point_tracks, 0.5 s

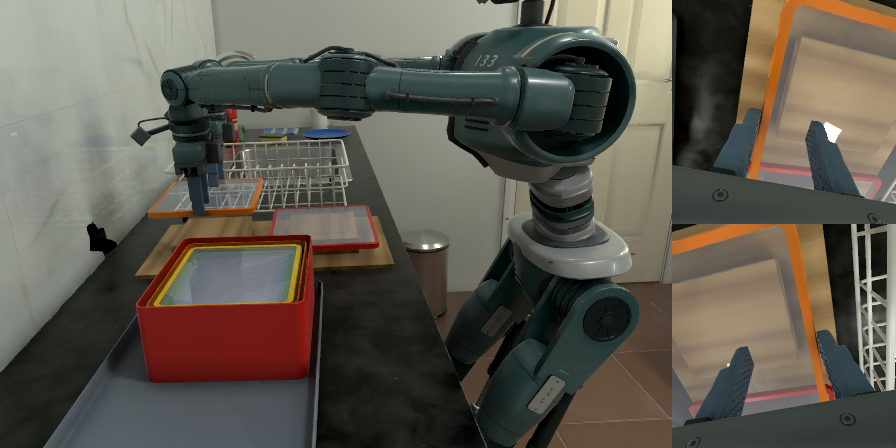R -251 -96 1162, 3 96 27, -4 -27 96, 56. L -244 -39 1000, 2 90 43, -5 -43 90, 41. Base. Camera 415, -3 -94 -33
0: (210.1, 119.3, 1.130)
1: (212.2, 180.6, 1.126)
2: (218.5, 173.8, 1.199)
10: (191.0, 137.1, 0.949)
11: (202.8, 195.0, 1.028)
12: (197.0, 208.2, 0.973)
base: (0.000, 0.000, 0.000)

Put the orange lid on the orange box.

0: (217.0, 110.4, 1.059)
1: (219.2, 175.8, 1.053)
2: (225.5, 169.3, 1.126)
10: (196.7, 127.3, 0.881)
11: (209.1, 189.9, 0.961)
12: (203.0, 203.8, 0.906)
